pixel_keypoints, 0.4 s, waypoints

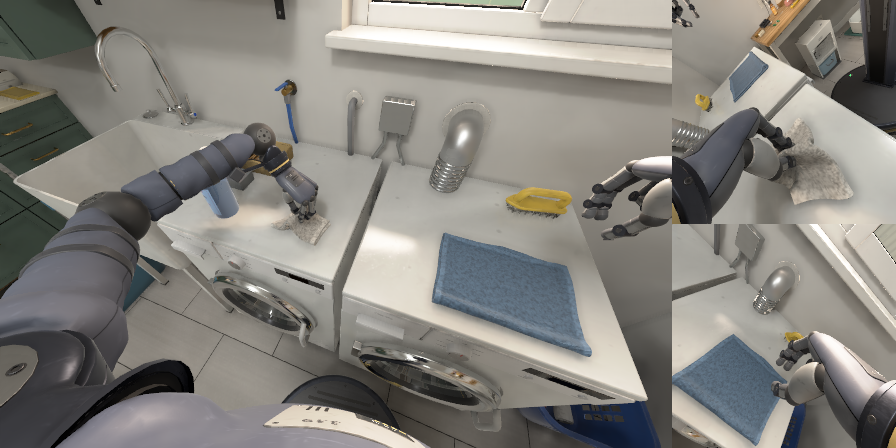R 401 -4 346, 0 64 76, 20 -75 63, 24, tips 15 27 125, 24 66 125, 6 66 125, -10 40 66, -22 39 60. L -93 -20 645, 2 65 76, -85 -39 36, 5, tips 15 -29 125, 24 -48 125, 7 -49 126, -10 -41 57, -22 -41 51. Base. Head 12 50. Camera 534, 0 -64 -77

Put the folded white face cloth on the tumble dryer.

R859388499775514495758478503t500500500i500501500m500500500r500500499l500500499 L466407386469466400475469405t505458481i493517491m497518488r499498498l500500500 B500500501 E502500
